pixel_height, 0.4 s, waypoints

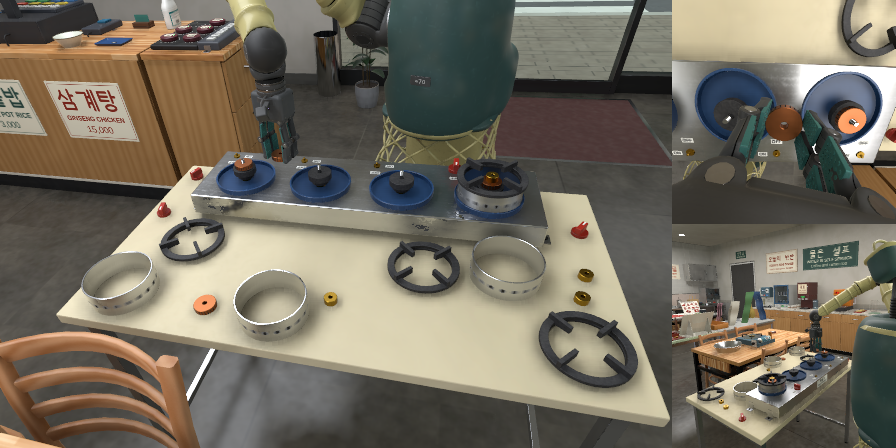R -162 493 910, -1 100 1, -88 -1 47, 43. Base. Camera 665, -4 62 78, 100 6 0

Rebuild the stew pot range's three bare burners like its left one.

R303151173500500500490 B500500500
